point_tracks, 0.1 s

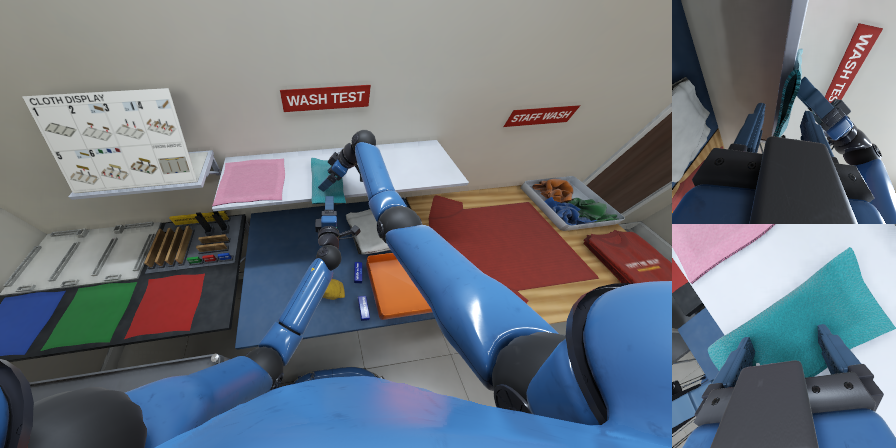R -34 -175 870, -54 35 76, 33 -75 58, 92. L -23 -66 816, -1 -75 66, 1 -66 -75, 53. Base. Head -6 52. Camera 1761, 0 -62 -79
0: (343.9, 160.4, 0.778)
1: (321.1, 187.4, 0.838)
2: (331.2, 169.2, 0.902)
10: (328.2, 230.1, 0.737)
11: (328.5, 197.4, 0.789)
12: (328.8, 211.8, 0.844)
base: (0.000, 0.000, 0.000)
head: (-0.106, 0.906)

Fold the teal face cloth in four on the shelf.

0: (343.8, 161.1, 0.781)
1: (321.1, 188.1, 0.840)
2: (331.1, 170.0, 0.905)
10: (328.1, 229.9, 0.738)
11: (328.5, 197.3, 0.791)
12: (328.8, 211.7, 0.845)
head: (-0.105, 0.908)
